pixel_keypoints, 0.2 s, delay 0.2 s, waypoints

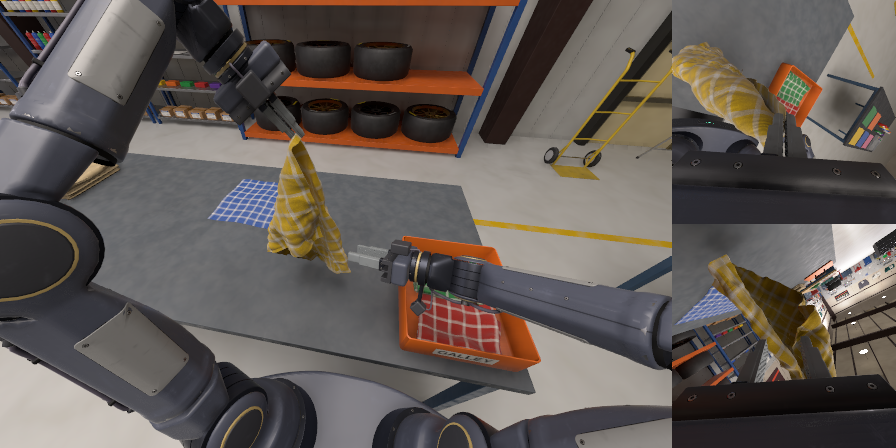R 51 68 516, -87 -15 47, -49 22 -84, 39. L -74 -165 405, 56 49 67, 78 -59 -21, 3. Base. Head 10 45. Camera 1469, 0 -71 -71

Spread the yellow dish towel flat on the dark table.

R569559487521535490511538484 L403268499462358501455368498 B500499500 E495500
